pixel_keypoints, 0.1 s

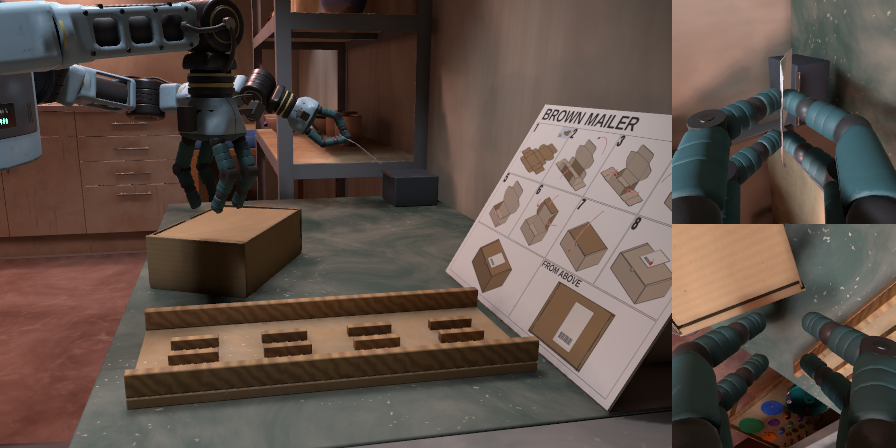R -161 -35 808, 0 97 23, 81 14 -57, 25, tips 19 -21 131, 19 21 131, -19 21 131, -19 -21 131. L 14 -203 1398, 86 46 23, -50 86 15, 0, tips 18 4 130, 19 -7 130, -19 -7 130, -19 4 130. Base. Camera 306, 0 -97 -24

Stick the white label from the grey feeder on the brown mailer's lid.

R376325500368457502393463498t500500500i500500500m500500500r500500500 L443333452488380449493367448t500489494i500518491m500518491r500484491 B500500500
